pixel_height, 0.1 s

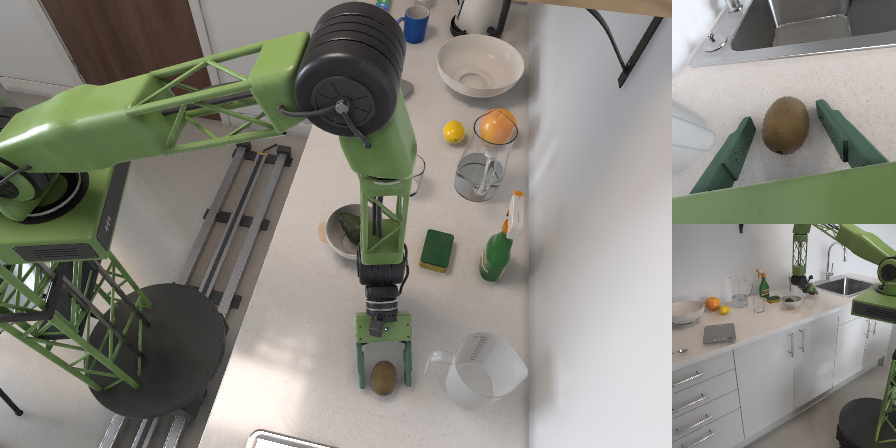R 90 980 282, 4 57 -82, -100 0 -4, 81. Base. Camera 1001, -1 83 56, 100 1 0

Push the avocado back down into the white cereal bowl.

R384381021500500500468 B500500500
